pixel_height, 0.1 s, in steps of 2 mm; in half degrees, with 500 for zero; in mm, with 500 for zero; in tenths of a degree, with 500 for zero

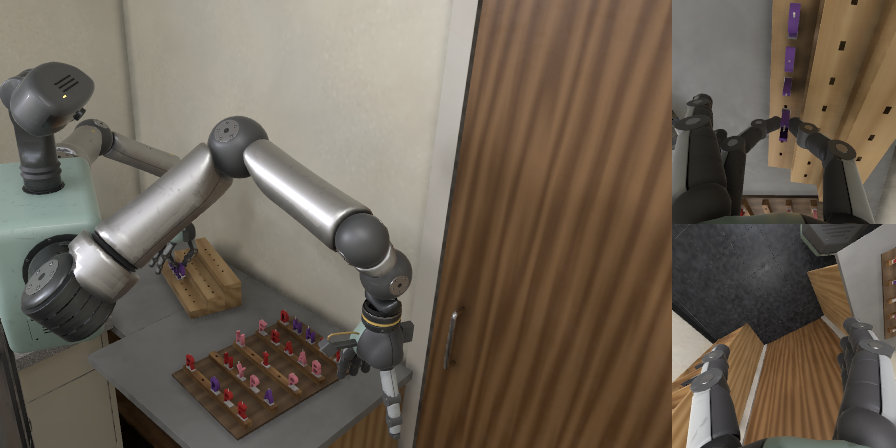R 97 709 782, 0 100 0, -40 0 92, 126, tips 0 -75 145, 23 74 147, 0 74 147, -23 74 147. L -441 1044 1725, -6 100 -4, 86 7 51, 5, tips 0 13 144, 23 -85 143, 0 -10 146, -23 -78 145. Base. Camera 2006, 2 45 89, 100 -5 0

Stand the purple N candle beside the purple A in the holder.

R372395649500500500500 L179262480500500500495t500492497i500500500m500512494r500500500 B500500500
